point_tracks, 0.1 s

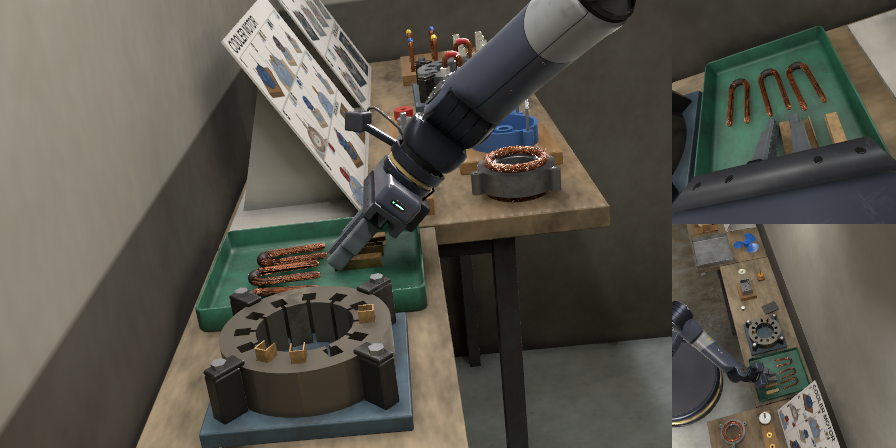R 5 36 1040, -61 72 33, 3 -39 92, 19. Camera 446, -14 -92 -37
0: (402.8, 178.3, 1.001)
1: (338.5, 260.0, 1.022)
2: (339.4, 246.2, 1.058)

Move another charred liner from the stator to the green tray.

0: (402.5, 172.1, 0.997)
1: (337.9, 254.3, 1.018)
2: (338.8, 240.6, 1.054)
